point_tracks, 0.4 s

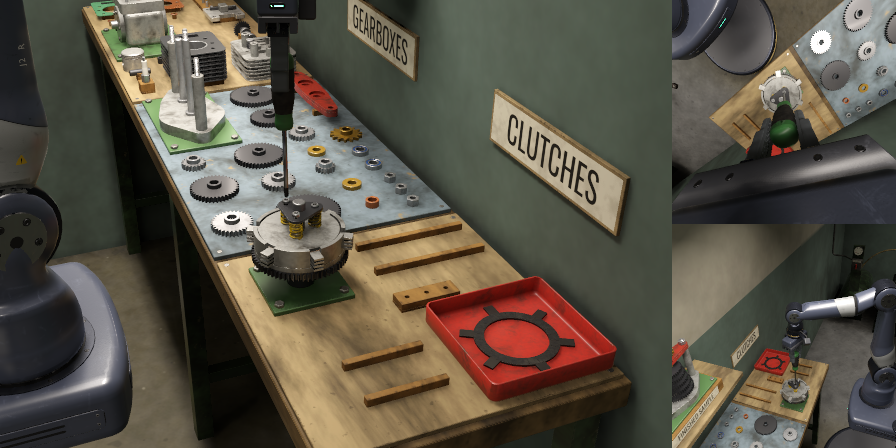R -70 -188 1115, -1 86 50, -2 -50 86, 32. Base. Camera 715, 0 -86 -51
0: (277.6, -19.6, 1.055)
1: (279.3, 82.7, 1.093)
2: (280.6, 68.1, 1.138)
base: (0.000, 0.000, 0.000)

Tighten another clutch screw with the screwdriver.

0: (278.1, -13.6, 1.060)
1: (274.4, 86.1, 1.103)
2: (286.6, 75.1, 1.137)
